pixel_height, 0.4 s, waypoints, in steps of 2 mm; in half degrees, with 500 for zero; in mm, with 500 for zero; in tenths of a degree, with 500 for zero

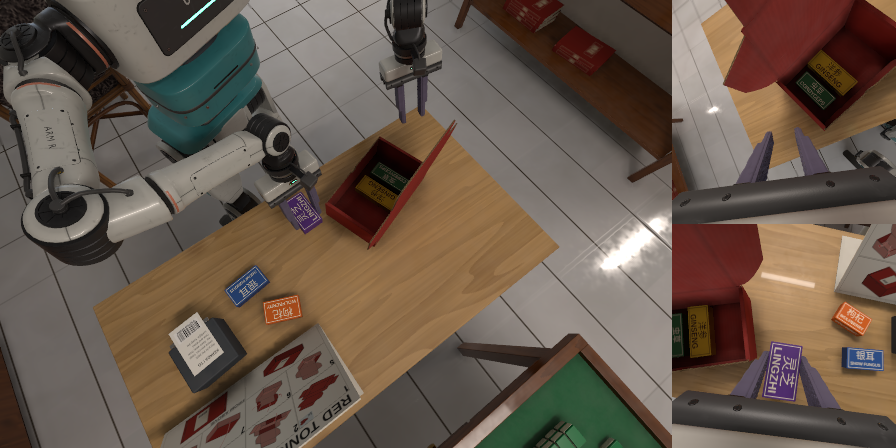R -80 710 270, 16 96 -22, -79 -1 -61, 54. L 192 675 541, 23 96 -15, -94 17 -30, 40. Base. Camera 1600, -1 94 33, 100 1 0

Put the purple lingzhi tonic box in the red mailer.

R363203442500472499497 L430114468517548498500 B500500500
